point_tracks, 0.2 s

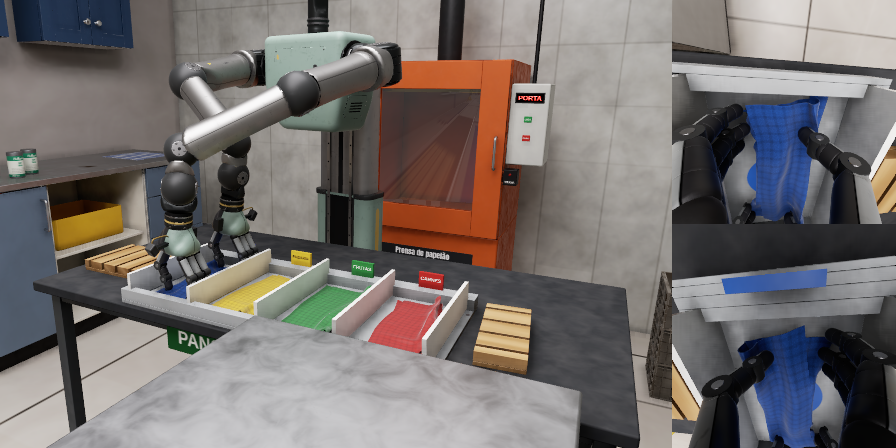R -278 102 1350, -12 95 28, 89 23 -40, 51, tips 0 -21 145, 23 54 147, 0 47 147, -23 54 147. L -359 142 1189, -11 95 31, -89 -23 40, 55, tips 0 25 145, 23 -54 147, 0 -47 147, -23 -55 147. Base. Camera 460, 1 -97 -25
0: (229.8, 218.1, 1.316)
1: (216.0, 259.1, 1.364)
2: (238.1, 266.2, 1.336)
3: (0.000, -0.021, 0.145)
4: (0.023, 0.054, 0.147)
5: (0.000, 0.047, 0.147)
6: (-0.023, 0.054, 0.147)
10: (177.4, 236.2, 1.152)
11: (163.9, 281.3, 1.204)
12: (189.2, 290.7, 1.174)
13: (0.000, 0.025, 0.145)
14: (0.023, -0.054, 0.147)
15: (0.000, -0.047, 0.147)
16: (-0.023, -0.055, 0.147)
base: (0.000, 0.000, 0.000)

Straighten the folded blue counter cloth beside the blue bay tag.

0: (231.4, 218.1, 1.319)
1: (217.5, 259.0, 1.368)
2: (239.6, 266.2, 1.340)
4: (0.023, 0.055, 0.146)
6: (-0.023, 0.054, 0.146)
10: (176.4, 237.2, 1.149)
11: (162.8, 282.2, 1.201)
12: (188.3, 291.8, 1.171)
13: (0.000, 0.026, 0.145)
14: (0.023, -0.054, 0.146)
16: (-0.023, -0.055, 0.146)
